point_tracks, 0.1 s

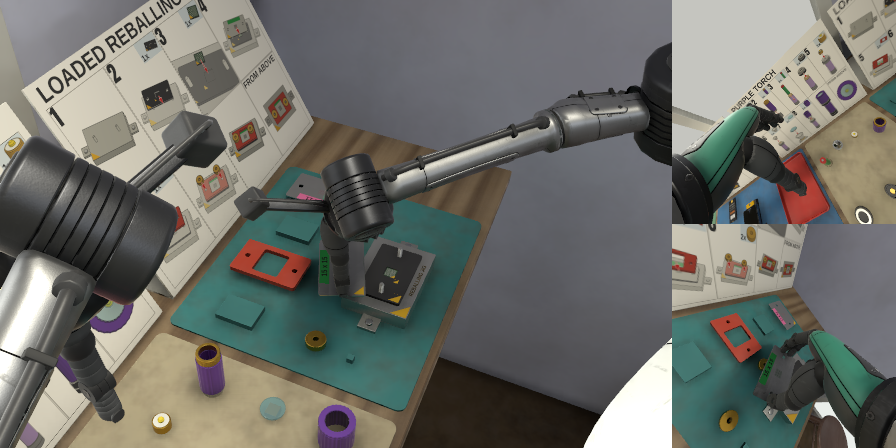R 6 42 865, 0 72 70, 1 -70 72, 72, tips 13 4 124, 24 89 126, 7 92 125, -10 43 56, -22 41 51. L -199 97 483, -3 73 68, 87 35 -34, 96, tips 15 12 123, 21 -106 124, 4 -106 125, -13 -107 122, -28 -104 102. Base. Camera 1508, 3 -73 -68
0: (340.2, 182.9, 0.782)
1: (339.8, 286.6, 0.833)
2: (340.2, 231.2, 0.898)
3: (0.013, 0.004, 0.124)
4: (0.024, 0.089, 0.126)
5: (0.007, 0.092, 0.125)
6: (-0.010, 0.043, 0.056)
7: (-0.022, 0.041, 0.051)
10: (-13.2, 238.8, 0.401)
11: (106.4, 403.6, 0.463)
12: (-20.3, 331.9, 0.502)
13: (0.015, 0.012, 0.123)
14: (0.021, -0.106, 0.124)
15: (0.004, -0.106, 0.125)
16: (-0.013, -0.107, 0.122)
17: (-0.028, -0.104, 0.102)
base: (0.000, 0.000, 0.000)

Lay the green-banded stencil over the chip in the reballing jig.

0: (371.6, 178.2, 0.792)
1: (361.3, 276.0, 0.848)
2: (377.7, 232.6, 0.901)
3: (0.016, 0.028, 0.123)
4: (0.023, 0.078, 0.126)
5: (0.006, 0.080, 0.124)
6: (-0.010, 0.044, 0.056)
7: (-0.021, 0.041, 0.051)
10: (-12.6, 239.7, 0.401)
11: (106.8, 404.4, 0.463)
12: (-20.0, 332.6, 0.502)
